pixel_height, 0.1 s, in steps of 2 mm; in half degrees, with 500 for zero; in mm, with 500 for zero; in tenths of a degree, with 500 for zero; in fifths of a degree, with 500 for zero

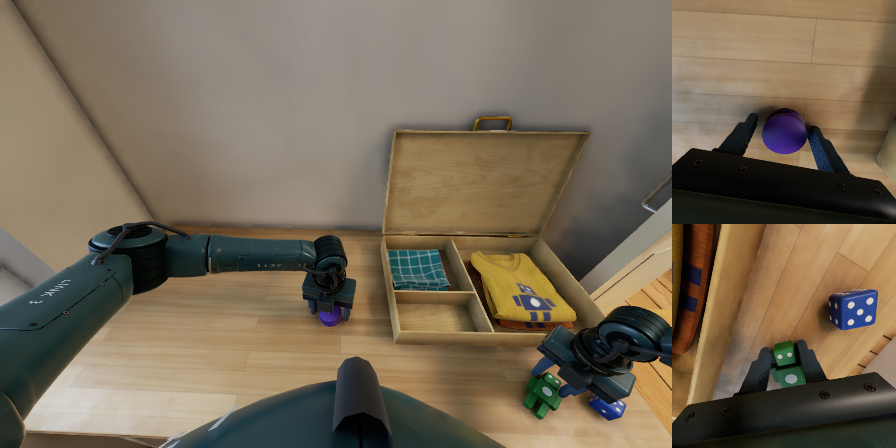R 434 571 164, 0 100 -1, 60 0 -80, 37. L -15 569 311, -1 100 0, 98 0 -21, 70. Base. Head 4 42. Camera 1323, 0 67 74, 100 0 0

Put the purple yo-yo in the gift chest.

R550379376500500500498 L329311377500500500496 B500500500 E500500
